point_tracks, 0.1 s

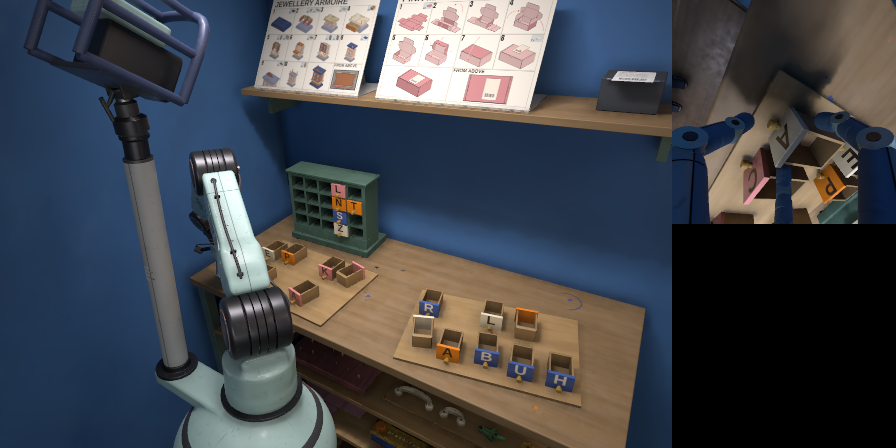R -333 154 1510, 23 71 66, 53 -66 53, 71, tips 0 -43 146, 38 22 147, -38 21 146. Base. Camera 871, -6 -88 -47
0: (222.2, 244.5, 1.431)
1: (227.5, 278.4, 1.486)
2: (244.8, 259.1, 1.534)
3: (0.000, -0.043, 0.146)
4: (0.038, 0.022, 0.147)
5: (-0.038, 0.021, 0.146)
base: (0.000, 0.000, 0.000)

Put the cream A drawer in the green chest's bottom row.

0: (222.5, 245.6, 1.432)
1: (227.7, 279.5, 1.488)
2: (245.1, 260.0, 1.536)
